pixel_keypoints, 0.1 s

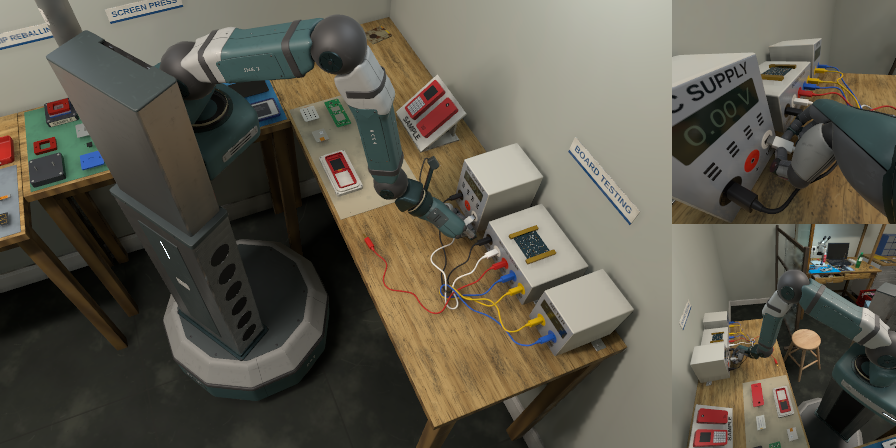R 313 0 1304, 64 8 77, 47 76 -46, 4, tips 17 33 107, 18 58 108, 6 45 63. Base. Camera 1908, -2 -56 -83

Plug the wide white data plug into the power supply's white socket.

R606492500628495499633502501t501509496i502491495m500500500 B500500500
